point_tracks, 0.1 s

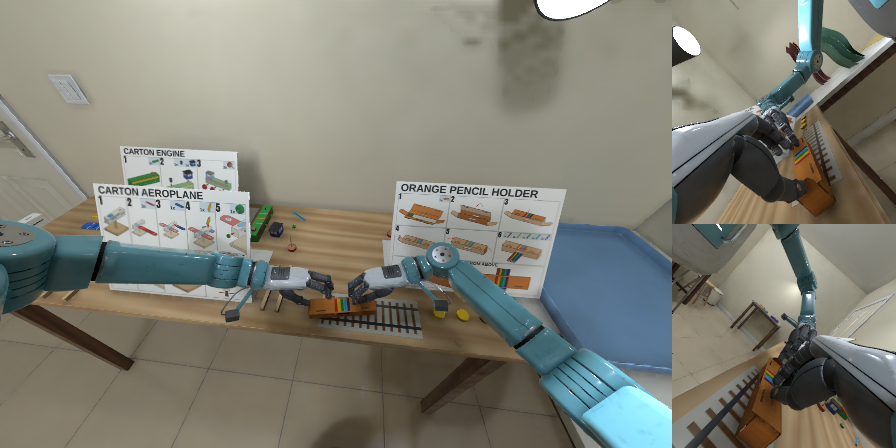R 56 190 565, -50 68 55, -87 -33 -37, 2, tips 15 38 124, 21 55 125, 4 55 125. L -47 181 551, 52 61 59, -85 43 30, 50, tips 15 -14 124, 21 -78 125, 4 -78 125. Base. Head 3 41. Camera 570, 0 -75 -66
0: (386.9, 272.1, 0.500)
1: (360.9, 299.4, 0.569)
2: (353.7, 297.6, 0.561)
3: (0.015, 0.038, 0.124)
4: (0.021, 0.055, 0.125)
5: (0.004, 0.055, 0.125)
10: (283.9, 273.2, 0.480)
11: (304.4, 301.2, 0.562)
12: (327.8, 291.9, 0.541)
13: (0.015, -0.014, 0.124)
14: (0.021, -0.078, 0.125)
15: (0.004, -0.078, 0.125)
base: (0.000, 0.000, 0.000)
head: (0.050, 0.720)

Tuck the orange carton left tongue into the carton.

0: (386.8, 272.4, 0.500)
1: (361.5, 299.8, 0.571)
2: (353.0, 297.7, 0.561)
3: (0.014, 0.034, 0.125)
10: (280.0, 271.1, 0.476)
11: (300.0, 299.7, 0.558)
12: (322.4, 291.4, 0.539)
13: (0.015, -0.015, 0.124)
14: (0.021, -0.074, 0.125)
15: (0.004, -0.074, 0.125)
